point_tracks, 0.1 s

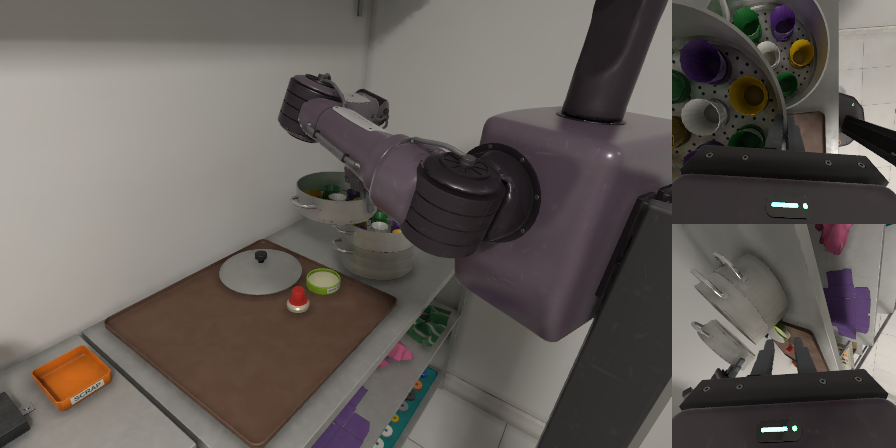R 375 67 1079, -86 34 39, 24 93 -26, 28. L 89 -46 1069, 12 79 59, 71 35 -62, 5. Base. Camera 676, 6 -89 -45
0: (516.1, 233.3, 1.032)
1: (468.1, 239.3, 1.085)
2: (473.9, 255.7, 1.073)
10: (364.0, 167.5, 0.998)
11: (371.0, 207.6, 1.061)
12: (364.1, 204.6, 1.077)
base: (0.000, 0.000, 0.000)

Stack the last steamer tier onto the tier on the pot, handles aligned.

0: (516.2, 233.4, 1.032)
1: (468.2, 239.4, 1.085)
2: (474.0, 255.8, 1.073)
10: (375.6, 163.6, 1.006)
11: (381.7, 203.7, 1.069)
12: (376.8, 201.0, 1.083)
base: (0.000, 0.000, -0.001)
